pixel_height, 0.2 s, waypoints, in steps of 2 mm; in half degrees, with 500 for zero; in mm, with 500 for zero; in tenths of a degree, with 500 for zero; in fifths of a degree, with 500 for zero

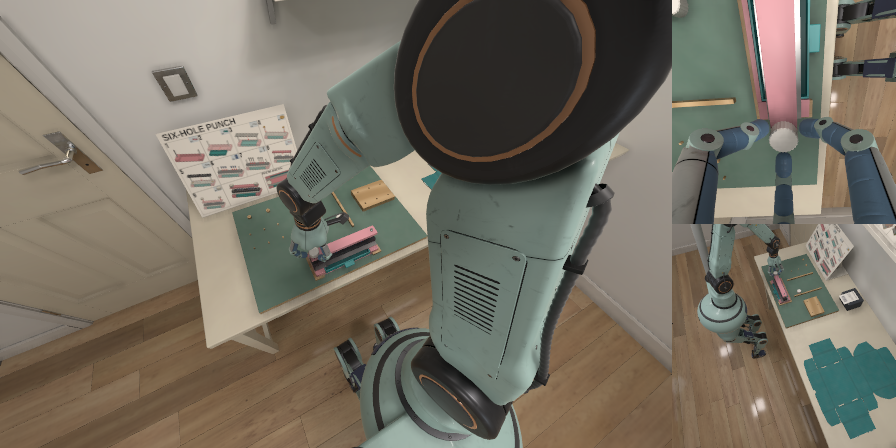R -64 568 293, 0 100 0, -15 0 -99, 36, tips 0 -26 146, 23 13 147, -22 13 146. Base. Head -26 56. Camera 1469, 0 83 56, 100 0 0

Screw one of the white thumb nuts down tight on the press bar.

R312250450500443500499i500500500m500500500 B500500500
